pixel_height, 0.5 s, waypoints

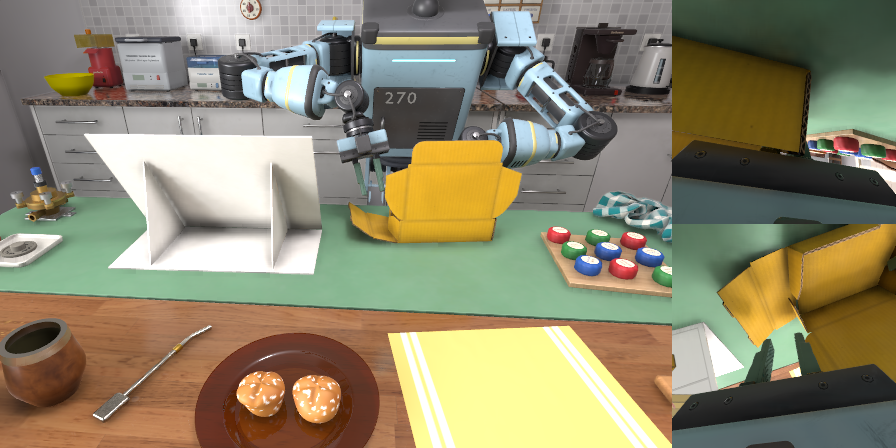R 82 332 855, 22 88 -43, 97 -22 5, 30. L 349 418 861, 3 70 -71, 100 0 4, 9. Base. Camera 442, 0 44 90, 100 0 0

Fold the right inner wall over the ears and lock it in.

R358192098500501497500 L482223015500500499498 B500500500
